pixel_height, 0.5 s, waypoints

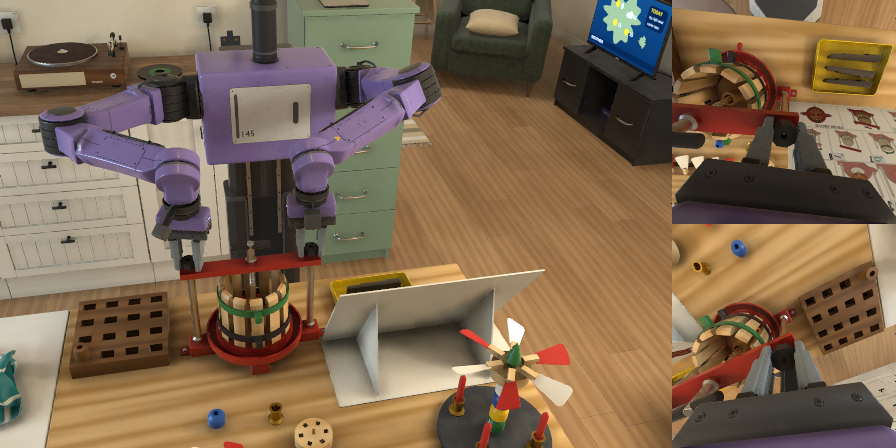R -271 772 998, 0 100 0, -100 0 5, 30. L -28 773 1056, 0 100 0, 99 0 12, 31. Base. Camera 1019, 2 56 83, 100 -3 0

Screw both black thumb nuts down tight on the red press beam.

R188261247500640500470 L310248246500640500470
